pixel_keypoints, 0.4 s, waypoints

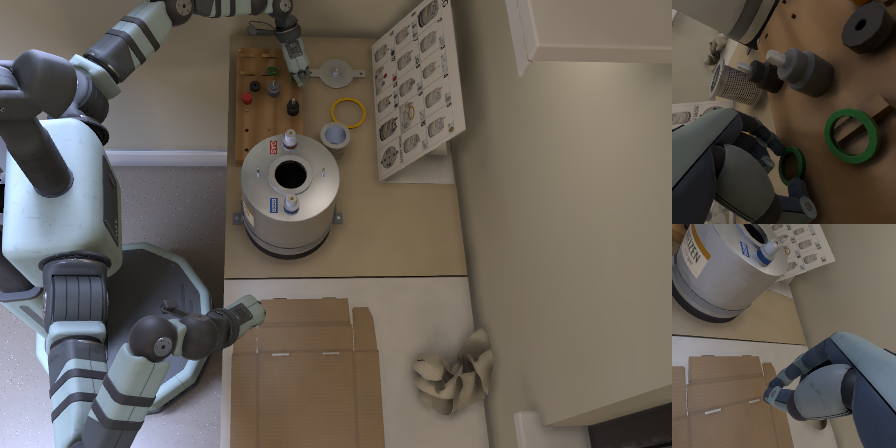R -169 178 1237, -9 40 91, 73 -60 33, 0, tips 13 37 104, 14 46 105, 5 37 57, -8 35 50. L -100 -383 1765, 10 34 93, -34 -87 36, 16, tips 14 -18 90, 14 -58 91, 5 -37 62, -8 -34 55. Base. Camera 2264, 9 -40 -91

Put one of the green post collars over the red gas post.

R405614500402649499413636501t500502499i500497499m500500500r500500500 L453238496460273495462282498t501496499i501505499m500500496r500500497 B500500500
